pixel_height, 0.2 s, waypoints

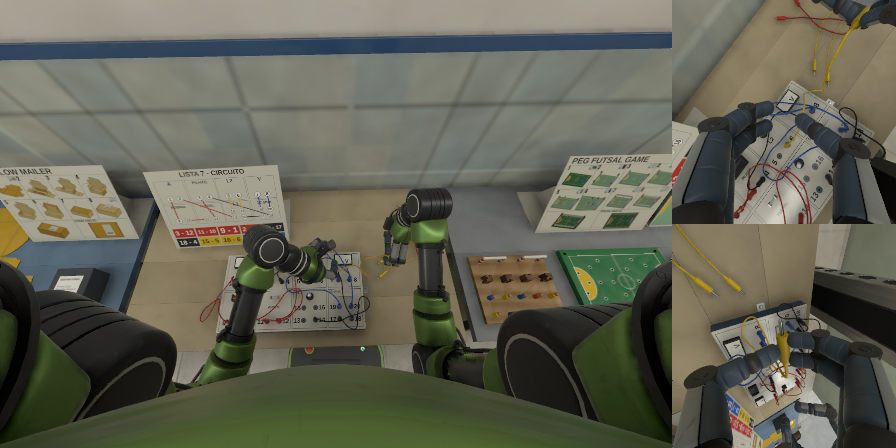R 147 698 258, -21 86 -46, 7 -45 -89, 6, tips 0 -12 128, 12 11 130, -12 11 130. L -18 671 254, 38 80 47, 55 22 -81, 23, tips 0 21 145, 12 -19 146, -12 -20 146. Base. Head 0 62. Camera 905, 0 88 47, 100 0 0

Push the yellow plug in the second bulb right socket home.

R386258207500500500494t500504498i500496498m500496498 L342252248523538484501t500500500i500500500m500500500 B500500500
